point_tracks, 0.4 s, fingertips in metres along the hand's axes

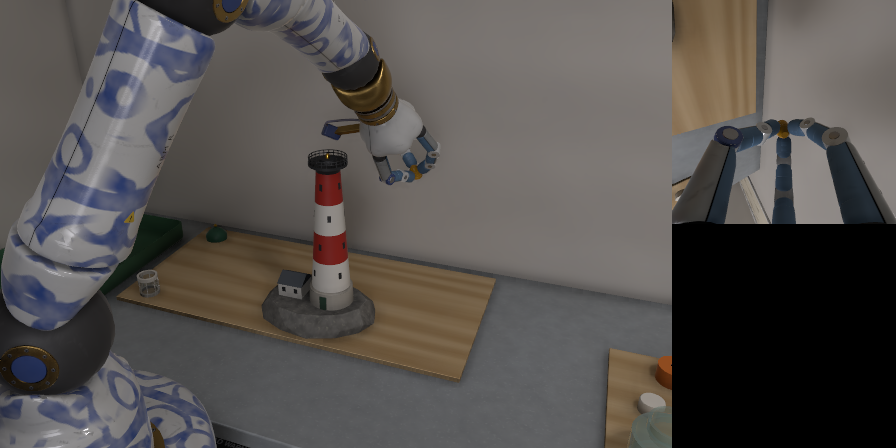R 120 -88 976, 41 46 79, 58 -80 16, 11, tips 0 -14 146, 12 7 146, -11 6 146. Base. Camera 571, -2 -90 -44
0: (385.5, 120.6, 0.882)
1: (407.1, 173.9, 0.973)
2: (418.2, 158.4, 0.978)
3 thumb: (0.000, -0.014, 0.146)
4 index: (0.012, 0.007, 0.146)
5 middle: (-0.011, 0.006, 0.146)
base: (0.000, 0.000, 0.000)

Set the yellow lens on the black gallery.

0: (358.4, 67.0, 0.834)
1: (376.1, 137.6, 0.917)
2: (385.1, 129.0, 0.923)
3 thumb: (0.000, -0.005, 0.142)
4 index: (-0.001, -0.001, 0.139)
5 middle: (0.001, 0.000, 0.139)
